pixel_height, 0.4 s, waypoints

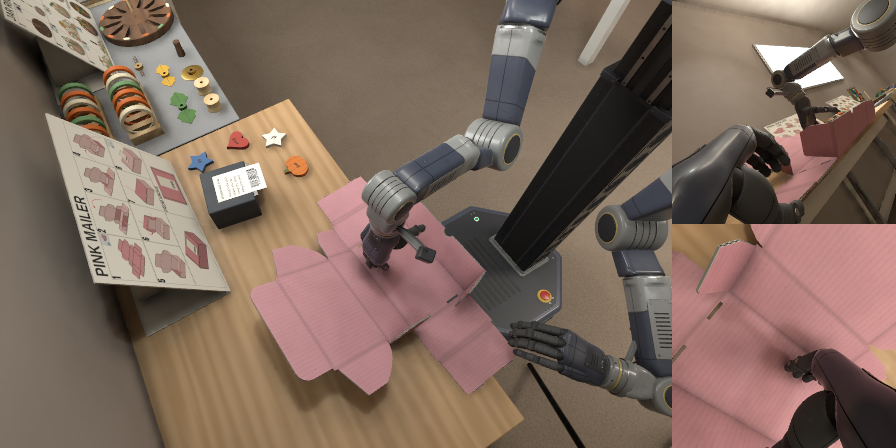R 103 779 371, 53 76 38, -64 65 -41, 96, tips 15 -12 123, 21 106 124, 4 106 125, -13 107 121, -28 104 102. L 322 798 186, -74 57 36, 54 82 -19, 42, tips 15 -18 125, 21 -75 125, 4 -75 125, -12 -76 122, -28 -78 109. Base. Camera 832, -4 87 48, 100 5 0

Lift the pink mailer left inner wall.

R402247036505500493500t500500500i500510495m501517497r500499500 L497346018499500500501t500500499i500500500m500500500r500500500l500499500 B500500500
